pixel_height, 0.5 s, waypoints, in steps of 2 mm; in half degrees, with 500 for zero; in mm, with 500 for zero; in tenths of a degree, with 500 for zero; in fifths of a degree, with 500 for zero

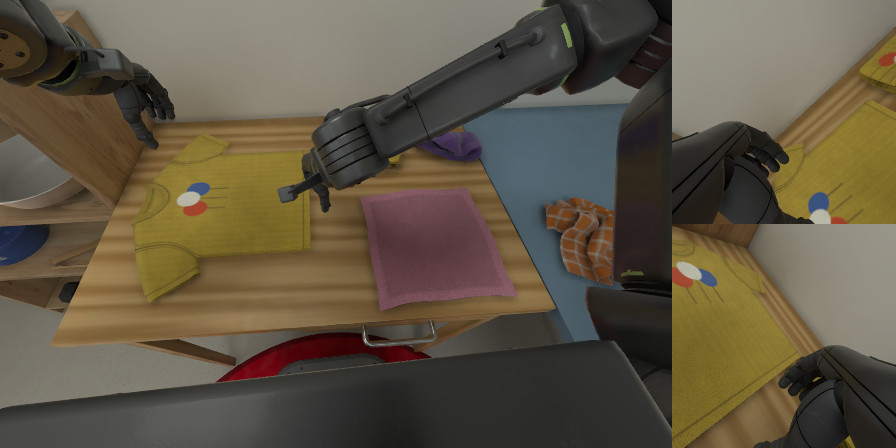R -32 372 304, 0 100 0, -38 0 92, 55, tips 12 6 104, 18 73 106, 3 73 105, -10 74 102, -23 75 92. L -265 250 334, 1 100 0, 5 0 -100, 55, tips 12 -6 104, 18 -73 105, 3 -73 105, -10 -74 102, -23 -75 92. Base. Head -6 57. Camera 1265, 0 84 54, 100 0 0

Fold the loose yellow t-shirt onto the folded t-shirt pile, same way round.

R295212415500504500501t500500500i500500500m500499500r500500500l500501500 L142213425500505500501t500500500i500500500m500500500r500500500l500499500 B500500500 E500499
